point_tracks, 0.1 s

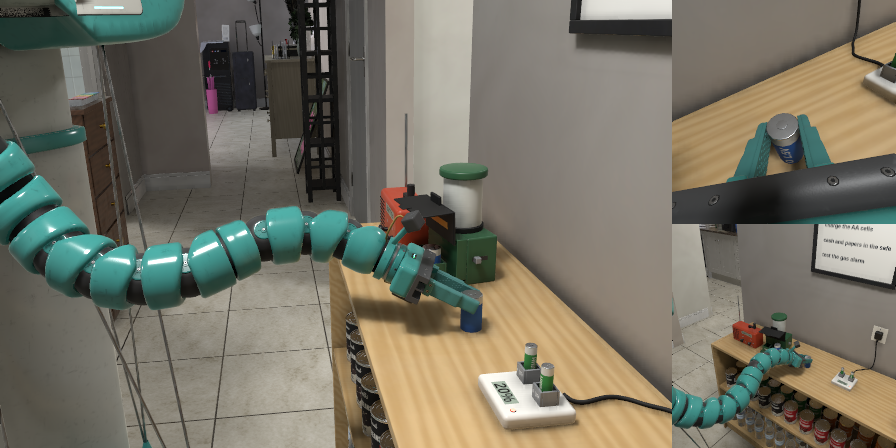R 207 116 975, 90 43 -9, -23 30 -92, 31. Camera 464, -3 -95 -30
0: (398.8, 264.3, 0.986)
1: (470.0, 291.5, 0.999)
2: (468.7, 305.2, 0.952)

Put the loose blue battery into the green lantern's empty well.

0: (389.5, 258.3, 0.985)
1: (460.5, 286.4, 0.996)
2: (459.5, 297.3, 0.957)
